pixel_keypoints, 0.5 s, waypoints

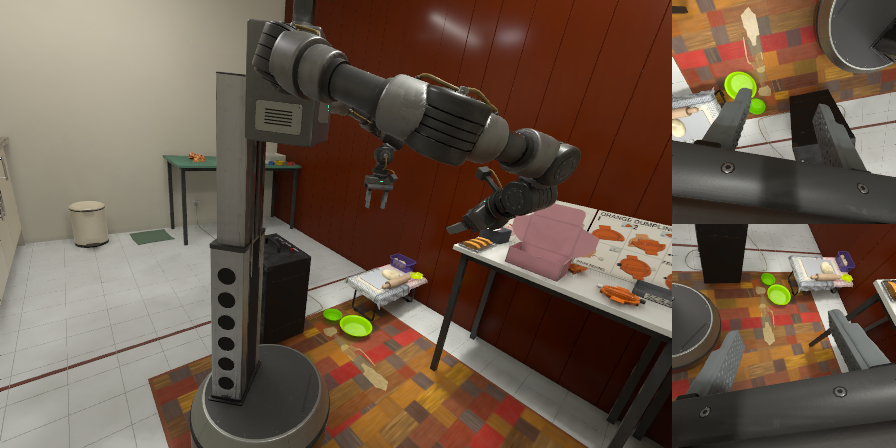R 339 -8 794, -23 24 94, 79 -52 32, 80. L 165 -79 1253, -12 94 32, -96 -3 -28, 59. Base. Camera 514, 12 -94 -31

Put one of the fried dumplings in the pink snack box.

R658473502613508502637480502 L543429501 B598505559
